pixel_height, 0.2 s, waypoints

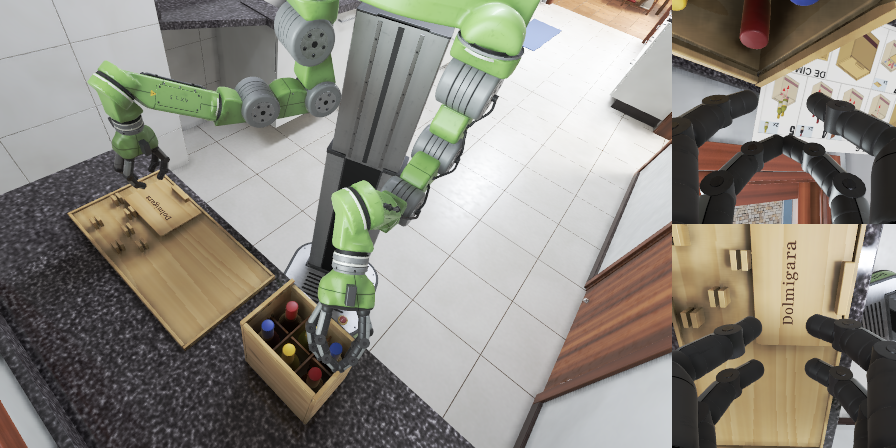R -384 702 673, 0 100 -1, 62 1 78, 30, tips 18 -23 147, 18 23 147, -18 24 147, -18 -24 146. L 94 599 202, -3 68 -73, 100 2 -2, 33, tips 18 23 147, 18 -26 147, -18 -5 147, -18 4 146. Base. Camera 874, 12 77 63, 99 -15 0

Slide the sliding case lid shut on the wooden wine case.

R160177136501496500499t500500500i500500500m500500500r500499500 L367354303508512504501t500501500i500500500m500534477r500466476 B499500500
